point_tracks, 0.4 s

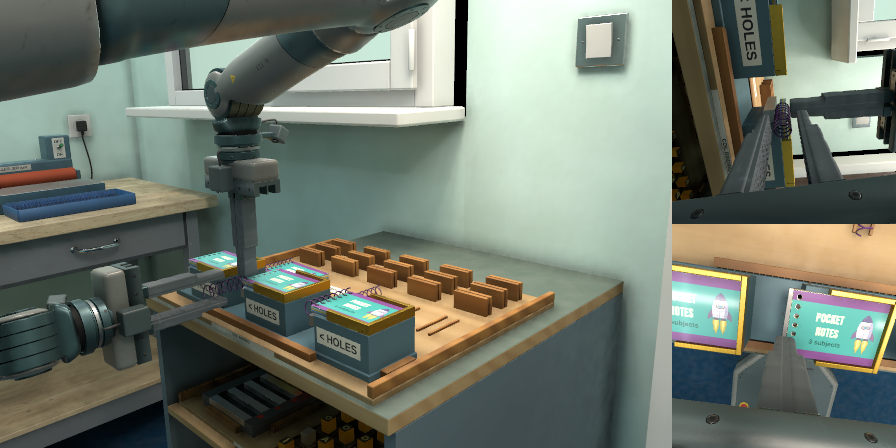R -136 65 904, 3 97 23, 69 14 -71, 0. L -178 95 869, 73 -18 66, -8 -98 -18, 29. Base. Camera 360, -3 -97 -23
0: (240.6, 187.9, 0.877)
1: (242.3, 264.1, 0.912)
2: (249.9, 266.7, 0.897)
10: (136.2, 310.1, 0.789)
11: (212.0, 271.4, 0.864)
12: (215.8, 303.8, 0.873)
base: (0.000, 0.000, 0.000)

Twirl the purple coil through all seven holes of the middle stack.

0: (240.7, 188.5, 0.877)
1: (242.5, 264.6, 0.912)
2: (250.1, 267.2, 0.898)
10: (136.4, 310.5, 0.790)
11: (212.7, 275.5, 0.866)
12: (215.5, 300.7, 0.873)
